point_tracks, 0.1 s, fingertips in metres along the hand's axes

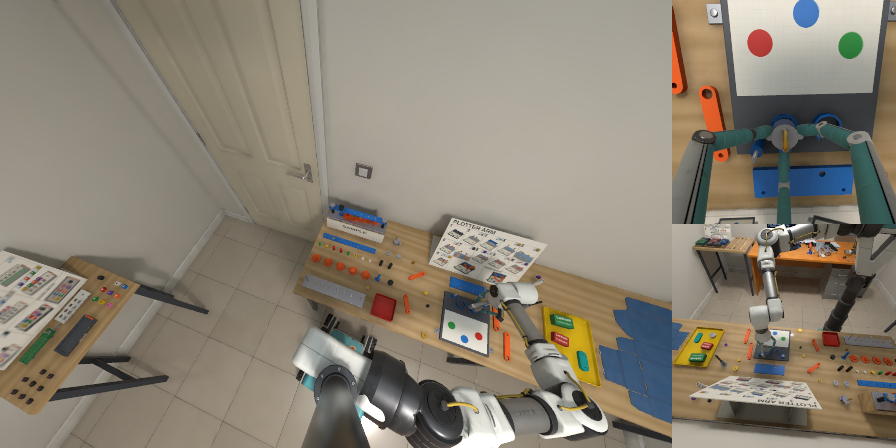R 688 400 1090, -1 49 87, -63 -68 38, 33, tips 0 -22 199, 21 12 199, -20 11 199. Base. Camera 1994, -1 -50 -87
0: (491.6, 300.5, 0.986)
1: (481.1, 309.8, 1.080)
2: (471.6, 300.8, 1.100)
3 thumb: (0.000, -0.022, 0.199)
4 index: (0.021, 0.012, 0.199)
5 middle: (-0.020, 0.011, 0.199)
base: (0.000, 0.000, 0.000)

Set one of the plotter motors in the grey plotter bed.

0: (491.5, 300.7, 0.987)
1: (479.7, 308.7, 1.084)
2: (472.9, 302.2, 1.099)
3 thumb: (0.000, -0.002, 0.193)
4 index: (-0.005, -0.006, 0.188)
5 middle: (0.005, -0.003, 0.189)
